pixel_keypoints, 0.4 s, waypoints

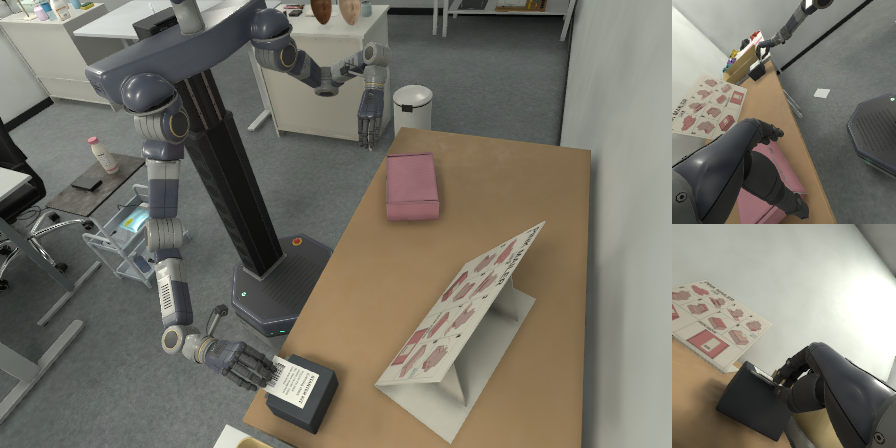R -150 328 873, 83 55 5, 36 -46 -81, 0, tips 16 42 123, 24 53 126, 5 54 125, -13 52 122, -28 51 109. L 104 -297 1292, 13 67 73, 31 -72 62, 96, tips 15 12 123, 21 -105 125, 4 -106 126, -13 -107 121, -28 -104 102. Base. Camera 1694, -13 -68 -72

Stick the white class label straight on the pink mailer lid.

R387677503432720504434718504t503529485i495482492m500491495r501493497l500500500 L528314500t500500500i500499500m500500500r500500500l500500500 B500500500
